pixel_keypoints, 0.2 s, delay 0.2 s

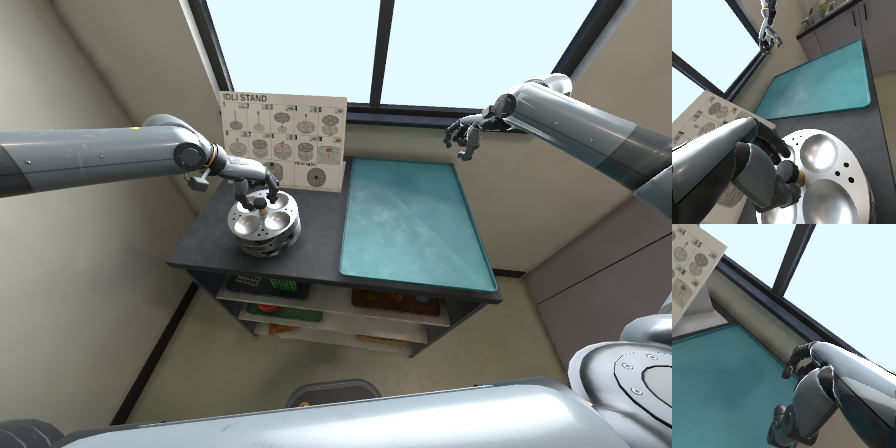R 347 -209 656, -17 65 74, -15 -76 63, 22, tips 17 20 107, 26 73 109, 6 43 74, -13 40 67. L -190 -57 565, -1 64 76, -82 44 -38, 37, tips 17 -20 124, 26 -73 125, 6 -74 125, -13 -40 66. Base. Head -5 50. Camera 546, 0 -64 -77

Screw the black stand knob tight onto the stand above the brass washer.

R643329501621399496612385505t500500500i500500500m500500500r500500500 L410404499417478483432454514t500500500i501500500m500500500r500500500
